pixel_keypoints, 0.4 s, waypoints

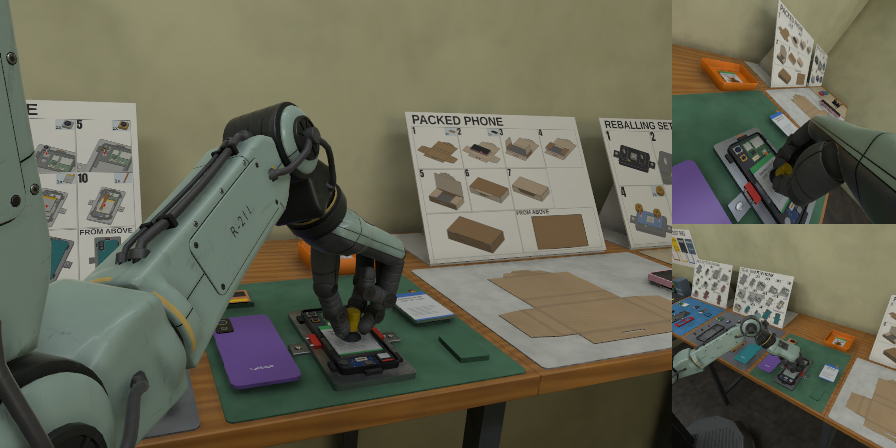R 17 117 663, -2 94 34, 76 -20 62, 6, tips 19 44 148, 31 70 149, 8 70 149, -13 52 67. Camera 328, 5 -96 -27

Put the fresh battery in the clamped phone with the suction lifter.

R524507514507651505519645500t503528489i497484494m499489495r500500500
